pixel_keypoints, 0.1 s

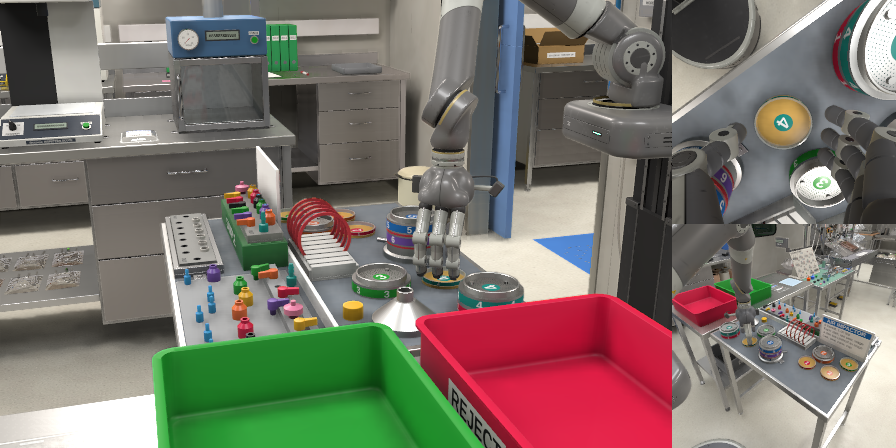R 205 61 1419, 1 96 28, -35 27 -90, 94, tips 0 -59 176, 30 58 178, 0 58 178, -30 58 178. Base. Camera 539, -1 -95 -30

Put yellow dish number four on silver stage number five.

R609459502613536503600565500t500499500i500500500m500501500r500500500
